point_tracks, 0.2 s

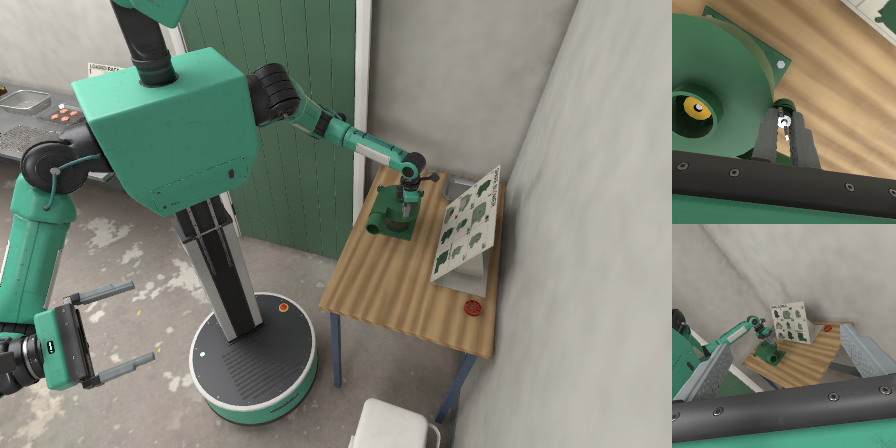R -316 154 607, 87 -28 41, 42 86 -29, 110. L 259 -46 1425, 2 71 70, 4 70 -71, 12. Base. Camera 1151, -2 -70 -72
0: (45.1, 352.6, 0.558)
1: (124.0, 283.3, 0.625)
2: (145.9, 360.5, 0.588)
10: (408.7, 185.3, 1.340)
11: (405.5, 213.6, 1.414)
12: (404.1, 207.6, 1.437)
base: (0.000, 0.000, 0.000)

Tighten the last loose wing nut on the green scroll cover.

0: (45.0, 352.6, 0.557)
1: (123.9, 283.3, 0.625)
2: (145.8, 360.5, 0.588)
10: (408.7, 185.4, 1.340)
11: (404.4, 212.2, 1.418)
12: (405.3, 208.7, 1.432)
